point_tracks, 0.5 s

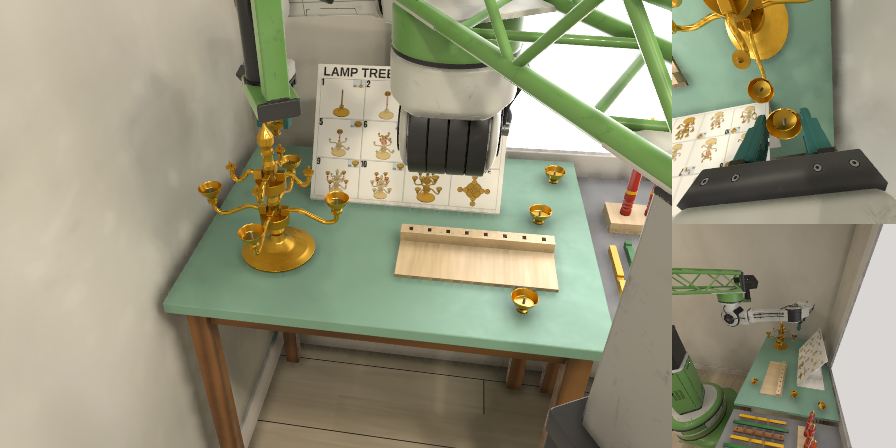R -127 -214 1243, 4 82 58, -98 -9 19, 45. Base. Camera 765, -4 -81 -59
0: (267.3, 62.5, 1.173)
1: (288.4, 120.0, 1.236)
2: (258.2, 118.1, 1.249)
base: (0.000, 0.000, 0.000)

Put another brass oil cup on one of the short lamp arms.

0: (271.2, 54.0, 1.092)
1: (291.1, 116.4, 1.152)
2: (263.7, 115.0, 1.163)
